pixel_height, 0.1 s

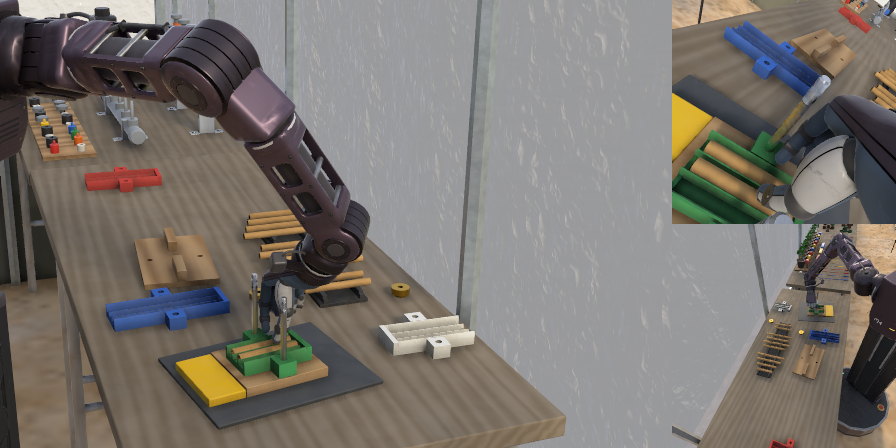R -74 623 1246, -18 98 -10, -49 0 87, 11, tips 13 23 105, 12 56 106, 5 36 61, -8 34 55, -18 33 49. Base. Camera 676, 1 35 94, 100 -2 0

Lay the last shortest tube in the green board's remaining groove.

R271321065500500500501t500499500i500500500m500501501r500500500l501500501 B500500500
